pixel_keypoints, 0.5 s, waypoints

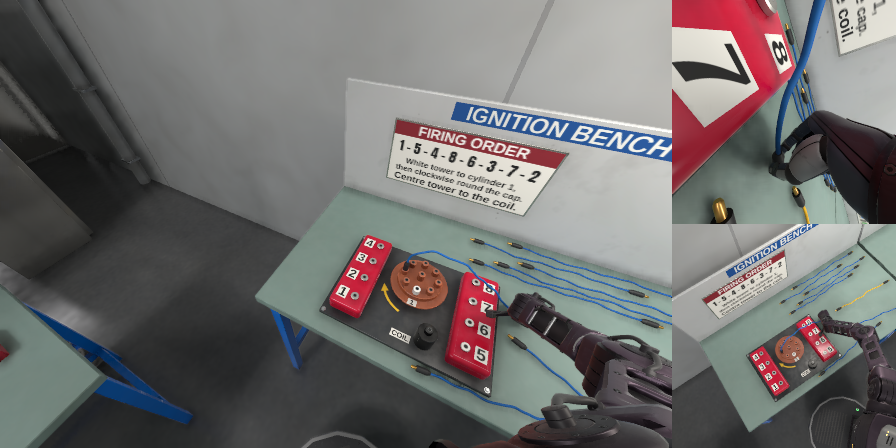R 544 271 746, 41 76 50, 44 -64 62, 5, tips 13 26 105, 13 49 106, 5 36 62, -8 34 55, -18 33 50. Base. Camera 1567, 0 -70 -72

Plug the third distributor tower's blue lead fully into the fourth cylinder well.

R683599500685641504685634496t503527489i505476488m500500494r500500496l501500495 B500500500
